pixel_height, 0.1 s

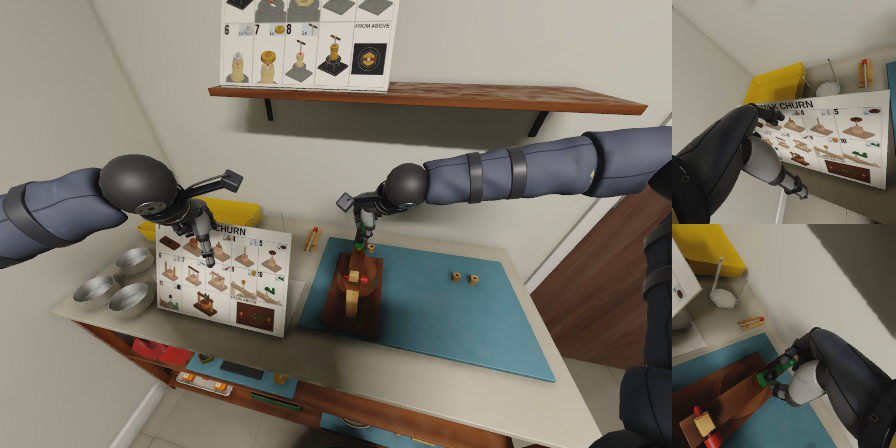R 67 369 434, -2 100 7, -31 -8 95, 16, tips 15 25 124, 15 69 125, 7 43 74, -10 40 65, -21 39 59. L -270 332 349, 0 100 0, 41 0 -91, 96, tips 15 13 123, 24 -106 124, 6 -106 125, -10 -40 66, -21 -39 59. Base. Camera 648, 0 63 78, 100 0 0

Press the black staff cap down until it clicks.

R362228284509500503499t500500500i500499499m500500500r500500499l500500500 L209241316t500500500i500501500m500500500r500500500l500500500 B500500500
